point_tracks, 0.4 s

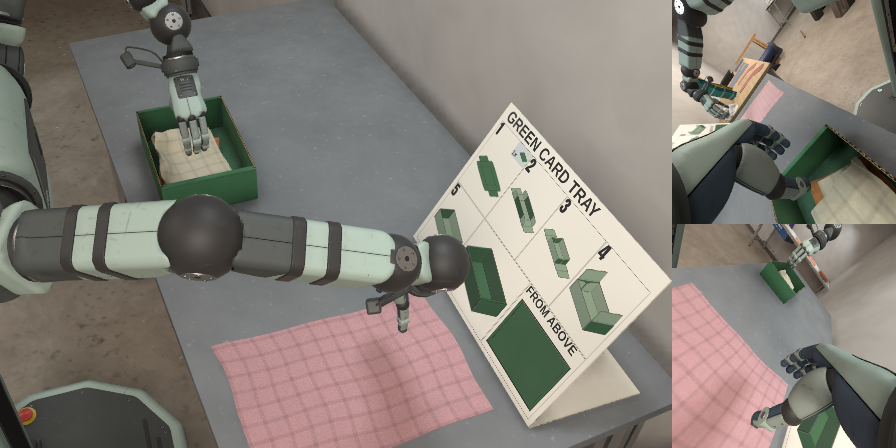R 81 116 1124, -2 73 68, -31 -65 70, 66, tips 13 0 105, 17 78 106, 4 78 106, -10 79 102. L -266 -151 1394, -2 72 69, -35 -65 67, 45, tips 13 -10 105, 18 -68 105, 4 -67 105, -11 -69 103. Base. Camera 982, 2 -73 -68
0: (397.5, 244.0, 1.043)
1: (402.4, 325.7, 1.094)
2: (381.1, 282.6, 1.154)
3: (0.013, 0.000, 0.105)
4: (0.017, 0.078, 0.106)
5: (0.004, 0.078, 0.106)
6: (-0.010, 0.079, 0.102)
10: (178.5, 81.8, 1.311)
11: (182.5, 128.5, 1.416)
12: (190.6, 149.4, 1.372)
13: (0.013, -0.010, 0.105)
14: (0.018, -0.068, 0.105)
15: (0.004, -0.067, 0.105)
16: (-0.011, -0.069, 0.103)
base: (0.000, 0.000, 0.000)

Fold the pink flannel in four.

0: (397.7, 244.4, 1.043)
1: (402.5, 326.0, 1.094)
2: (381.2, 282.9, 1.154)
3: (0.013, -0.001, 0.105)
4: (0.018, 0.078, 0.106)
5: (0.003, 0.079, 0.105)
6: (-0.010, 0.078, 0.102)
10: (184.0, 110.7, 1.252)
11: (188.2, 157.8, 1.355)
12: (196.5, 179.6, 1.313)
13: (0.013, -0.012, 0.105)
14: (0.018, -0.067, 0.105)
15: (0.004, -0.066, 0.105)
16: (-0.011, -0.068, 0.102)
